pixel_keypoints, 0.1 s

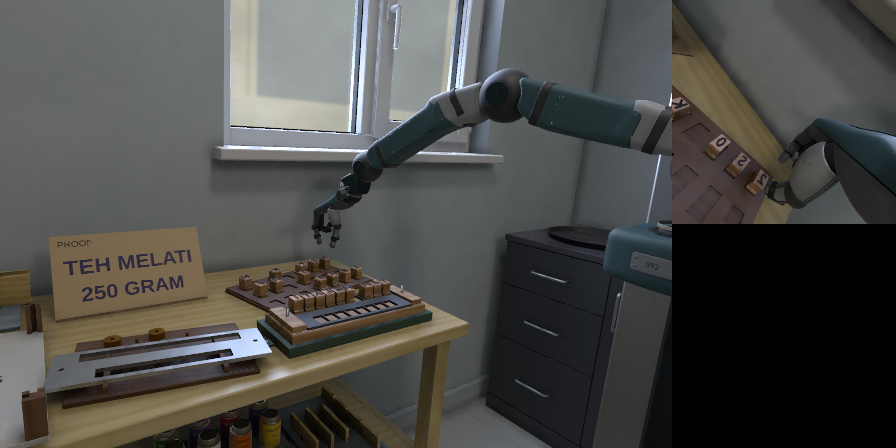R -27 46 1171, -5 98 20, -74 -17 65, 18, tips 15 24 124, 15 70 125, 6 44 74. Base. Camera 365, 5 -98 -20

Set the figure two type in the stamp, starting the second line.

R490476505492543507484540503t500500500i500499500m500500500 B500500500
